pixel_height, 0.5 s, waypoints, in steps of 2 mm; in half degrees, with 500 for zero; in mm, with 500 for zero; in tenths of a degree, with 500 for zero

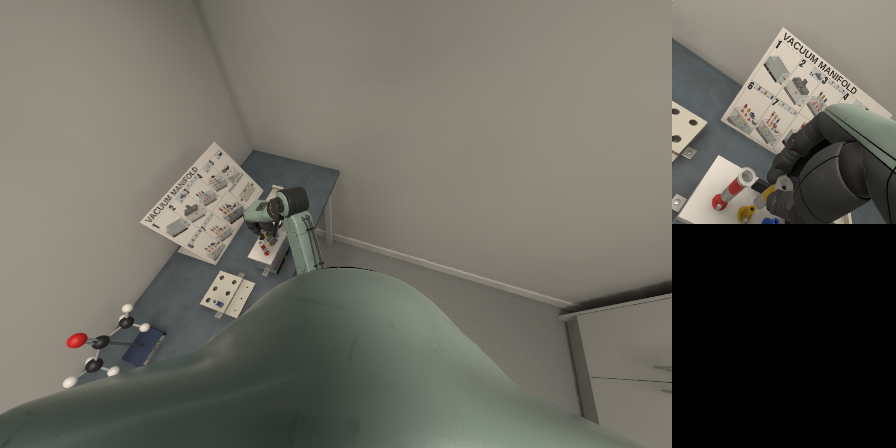R -247 678 381, -7 100 2, -92 -7 40, 4, tips 20 42 148, 31 67 150, 8 65 150, -14 52 67. Base. Camera 1749, 0 86 52, 100 0 0

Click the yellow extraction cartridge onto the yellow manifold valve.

R265231534500500499496t501516495i498493497m499492496r500500500 B500500500
